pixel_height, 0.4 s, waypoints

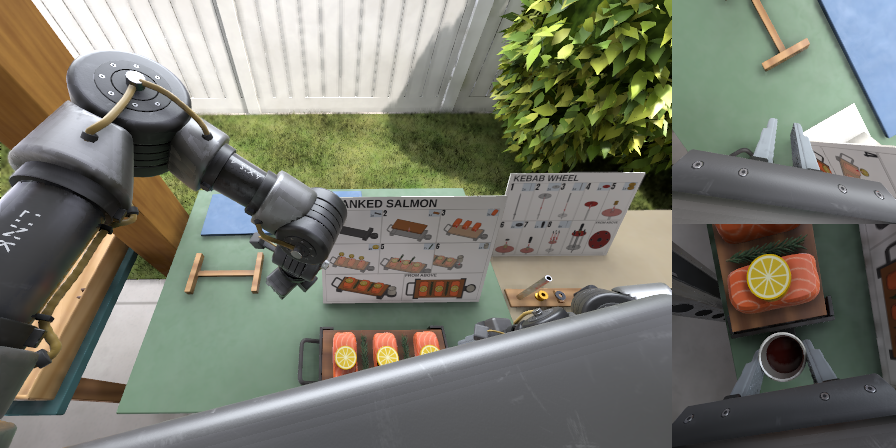R 300 678 108, -33 94 -1, -5 -1 100, 51. L -101 580 254, -22 96 19, 66 0 75, 21. Base. Camera 728, 0 82 58, 100 0 0

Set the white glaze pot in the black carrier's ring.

R470357045498500517513 L291279148501500500500 B500500500
